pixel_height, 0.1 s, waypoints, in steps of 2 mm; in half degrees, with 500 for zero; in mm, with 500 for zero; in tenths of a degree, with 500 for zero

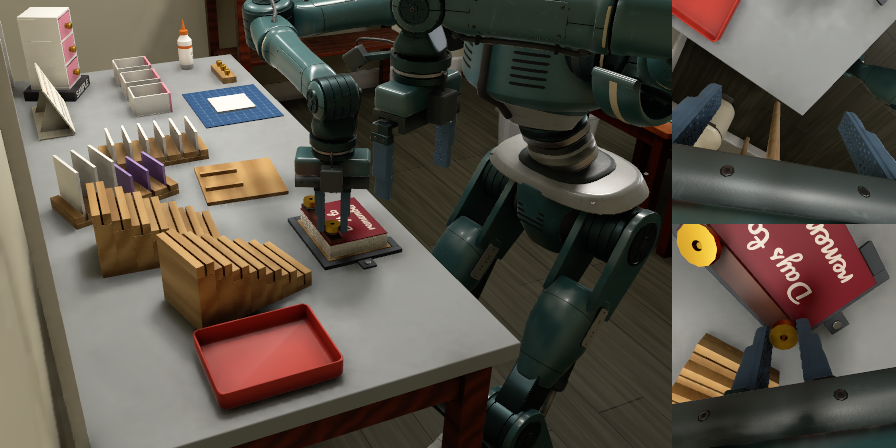R -4 604 1036, -1 100 1, 100 1 -5, 25. L 98 424 851, 0 100 -1, 67 1 74, 110. Base. Camera 1464, 0 51 86, 100 0 0

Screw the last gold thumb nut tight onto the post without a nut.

R331222430499601501490 L413171520 B500500500
